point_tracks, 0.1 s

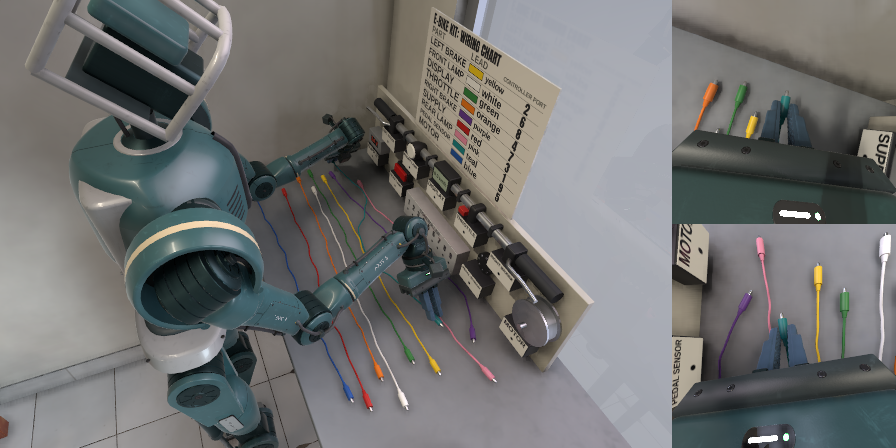R 227 205 1021, 31 92 23, -84 37 -40, 12. L -13 -213 1433, -27 22 94, 89 -32 33, 12. Base. Camera 908, 0 -71 -70
0: (419.4, 265.0, 0.994)
1: (438.2, 308.9, 1.028)
2: (427.9, 315.1, 1.015)
10: (341.5, 142.8, 1.320)
11: (335.5, 156.0, 1.438)
12: (326.8, 158.7, 1.428)
base: (0.000, 0.000, 0.000)

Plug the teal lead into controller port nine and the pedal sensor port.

0: (412.6, 263.5, 0.986)
1: (431.9, 307.3, 1.019)
2: (425.9, 311.9, 1.010)
10: (332.2, 144.1, 1.301)
11: (328.6, 157.4, 1.419)
12: (322.7, 158.5, 1.414)
